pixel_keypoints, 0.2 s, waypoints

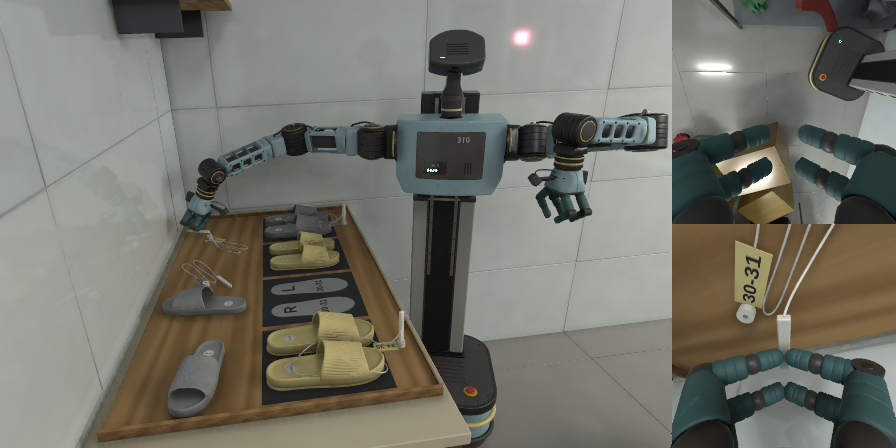R -475 19 1475, -41 82 40, -18 36 -91, 0, tips 19 -8 109, 19 9 109, -19 7 108, -19 -7 108. L 528 -3 1053, 3 93 37, -16 -36 92, 23, tips 19 19 109, 19 -19 109, -19 -19 109, -19 19 109. Base. Camera 599, -3 -93 -37

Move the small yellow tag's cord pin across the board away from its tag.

R367446486357491484355493490t500502498i500497497m500499499r500501499 L728424500714491503727503497t500500500i500500501m500501500r500500500 B500500500
